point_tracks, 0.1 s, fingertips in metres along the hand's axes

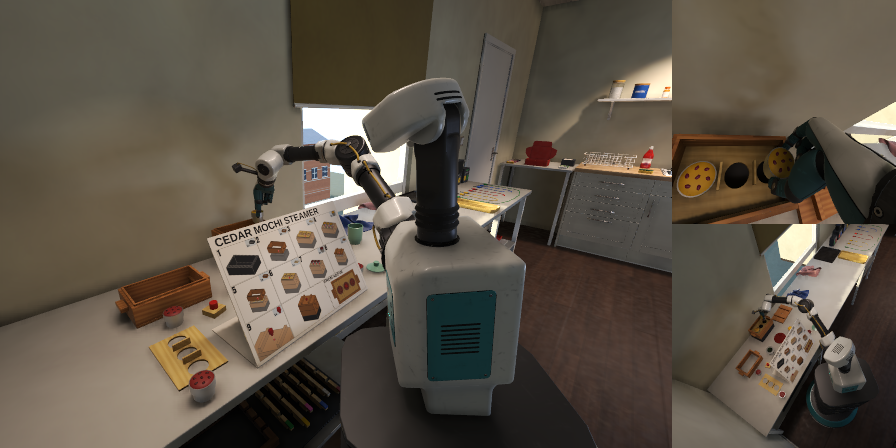R -300 -46 1159, -16 95 26, -29 -30 91, 27, tips 14 17 124, 15 73 125, 6 45 63, -10 43 56, -22 42 51. Base. Camera 1399, 1 -94 -34
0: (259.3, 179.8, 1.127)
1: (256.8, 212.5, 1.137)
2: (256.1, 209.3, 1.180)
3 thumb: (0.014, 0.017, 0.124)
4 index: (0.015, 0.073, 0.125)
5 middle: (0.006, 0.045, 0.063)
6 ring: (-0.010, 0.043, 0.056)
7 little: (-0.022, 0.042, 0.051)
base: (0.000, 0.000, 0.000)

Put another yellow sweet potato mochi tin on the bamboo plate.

0: (259.5, 183.5, 1.132)
1: (256.9, 215.5, 1.149)
2: (256.4, 213.3, 1.178)
3 thumb: (0.015, 0.030, 0.122)
4 index: (0.016, 0.060, 0.122)
